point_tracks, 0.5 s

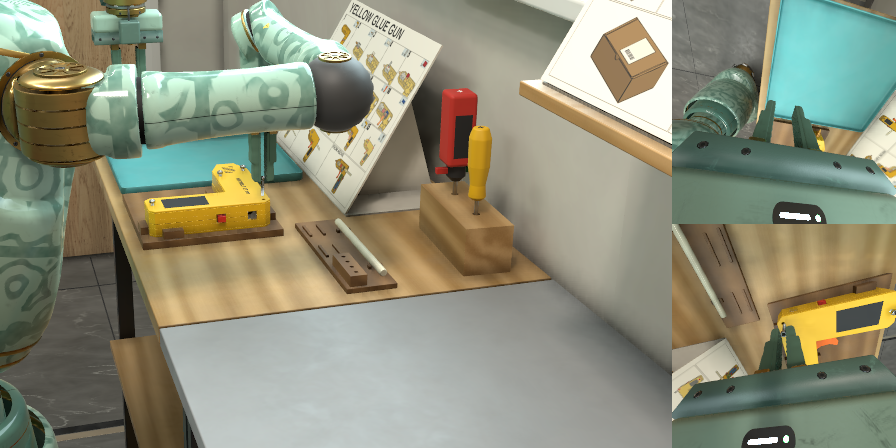R -109 -77 1631, -2 93 37, -95 9 -28, 8. L -344 -232 1836, -2 93 36, 96 -9 28, 25. Base. Camera 616, 2 -93 -36
0: (261.1, 92.2, 1.587)
1: (270.8, 170.4, 1.635)
2: (252.3, 171.9, 1.627)
10: (125.0, 11.6, 1.793)
11: (142.3, 82.9, 1.843)
12: (115.3, 84.5, 1.830)
base: (0.000, 0.000, 0.000)

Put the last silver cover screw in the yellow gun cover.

0: (261.5, 94.1, 1.588)
1: (270.8, 172.2, 1.636)
2: (253.0, 173.7, 1.628)
